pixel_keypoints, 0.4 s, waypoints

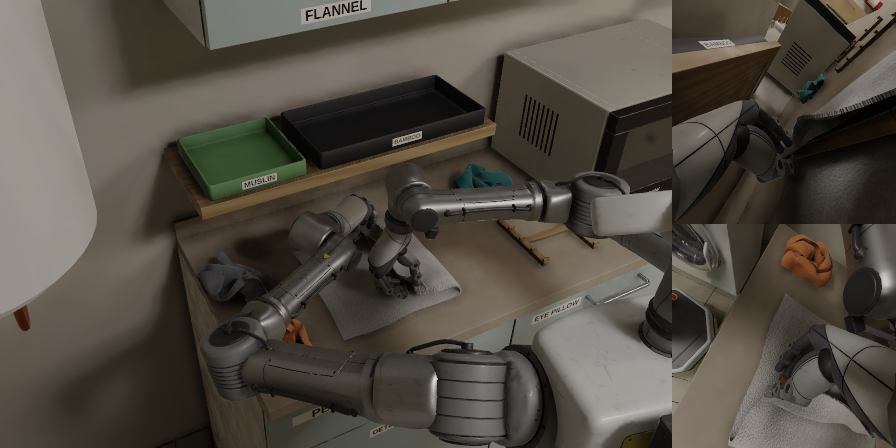R 147 125 1405, 49 61 63, -83 54 13, 19, tips 16 34 135, 25 68 136, 7 69 135, -11 68 131. L 58 12 1558, 14 33 93, -58 79 -19, 19, tips 16 -34 135, 25 -69 136, 7 -68 135, -11 -68 132. Base. Camera 996, -1 -80 -61

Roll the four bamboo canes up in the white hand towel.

R536539492571583492553599492t500500500i500500500m499500501r500500500 L510477490511516490520499490t500500500i500502500m500501500r500501500
